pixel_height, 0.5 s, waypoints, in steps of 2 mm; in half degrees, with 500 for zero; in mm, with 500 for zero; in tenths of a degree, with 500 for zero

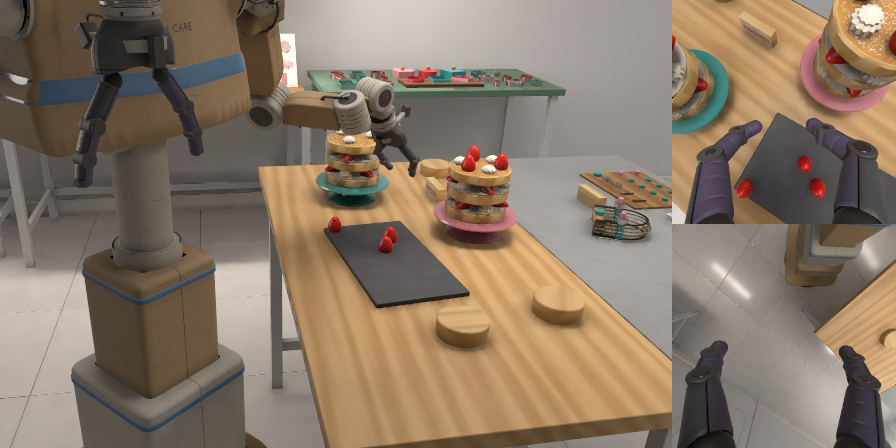R -204 222 678, 0 100 0, 61 0 79, 126, tips 0 -74 146, 0 74 147. L 173 502 1507, 34 85 40, 75 1 -66, 51, tips 0 34 146, 0 -33 146. Base. Camera 1522, 1 40 92, 100 -3 0

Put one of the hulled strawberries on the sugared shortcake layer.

R142157650500500500500i500500500 L389214467504516495501i500500500 B500500500
